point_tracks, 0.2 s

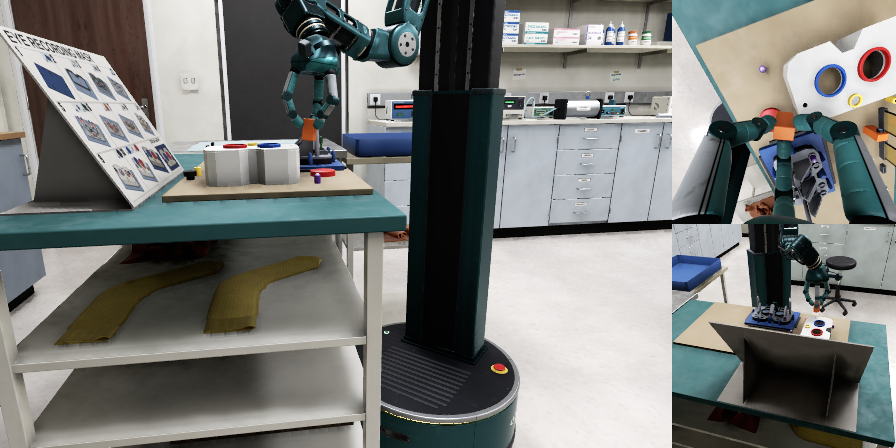R -51 -203 890, -10 98 18, -76 -19 62, 23, tips 0 -19 151, 18 11 151, -16 9 151. Base. Camera 1014, -1 -97 -26
0: (315.1, 57.9, 0.869)
1: (317.5, 121.4, 0.876)
2: (301.8, 120.4, 0.903)
3: (0.000, -0.019, 0.151)
4: (0.018, 0.011, 0.151)
5: (-0.016, 0.009, 0.151)
base: (0.000, 0.000, 0.000)

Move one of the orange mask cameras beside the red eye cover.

0: (323.4, 67.5, 0.857)
1: (327.6, 131.7, 0.874)
2: (317.0, 131.2, 0.892)
3: (0.000, -0.006, 0.145)
4: (0.001, 0.000, 0.142)
5: (-0.001, 0.000, 0.143)
